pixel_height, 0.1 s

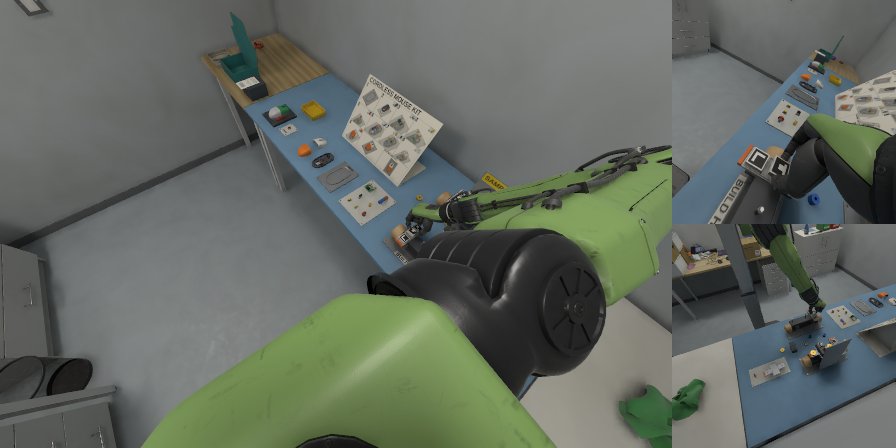R 270 694 355, -8 98 -18, -63 9 77, 12, tips 15 28 124, 15 66 125, 6 45 62, -10 43 55. Base. Camera 822, 0 88 48, 100 0 0

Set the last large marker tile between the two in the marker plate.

R413230128499499501488t501519494i503481494m500500500r500500500 B500500500
